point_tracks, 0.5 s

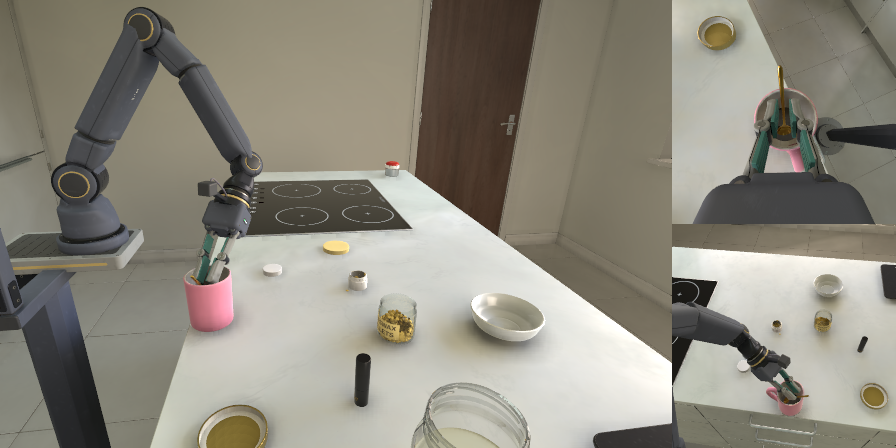R -225 88 683, -21 89 -41, -97 -14 19, 14. Camera 1340, 2 -93 -36
0: (228.1, 213.0, 0.733)
1: (215.0, 274.8, 0.680)
2: (197.3, 271.7, 0.686)

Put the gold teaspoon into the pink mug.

0: (228.5, 184.8, 0.730)
1: (219.5, 246.2, 0.683)
2: (201.7, 244.1, 0.689)
